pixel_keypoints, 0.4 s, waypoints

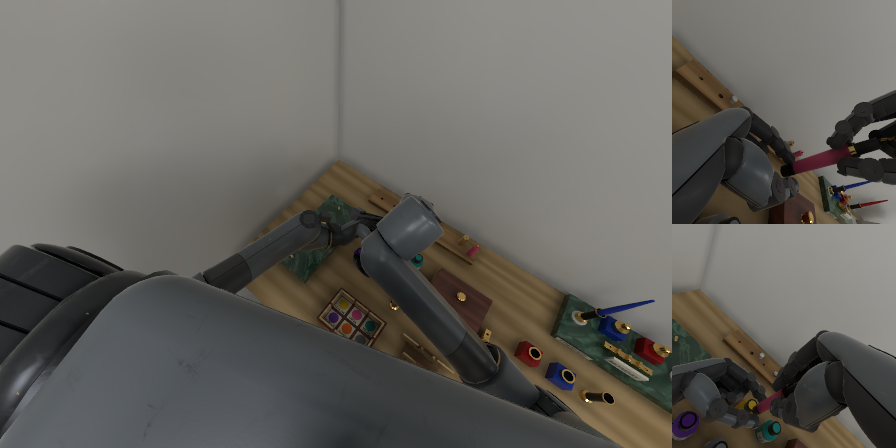R 147 7 594, 1 47 88, 49 -77 41, 6, tips 17 34 123, 24 57 124, 6 58 124, -14 43 57. L 144 41 660, 87 44 -24, -48 58 -66, 6, tips 16 -31 123, 25 -61 125, 6 -45 63, -13 -42 57. Base. Head 20 60. Camera 729, 0 -50 -87

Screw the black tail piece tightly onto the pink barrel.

R579459500566510500562498497t501511497i500496499m500493497r500500500 L514492500554529496558517504t501505500i501495500m500501511r500502509 B500500500 E499500
